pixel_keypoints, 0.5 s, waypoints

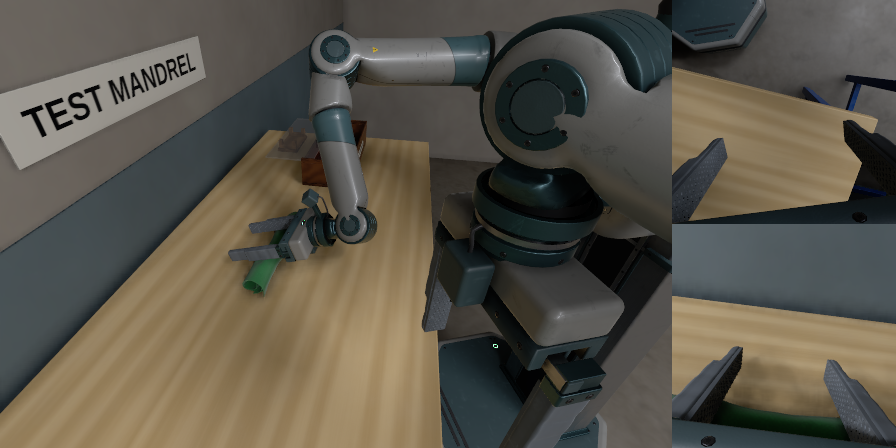R -199 37 795, -92 13 36, 23 -56 80, 90. L 121 143 333, 0 82 58, 20 57 -80, 128. Base. Camera 519, 0 -82 -58

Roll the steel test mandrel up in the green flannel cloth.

R454477475402531478412482466 L662592500 B500500500
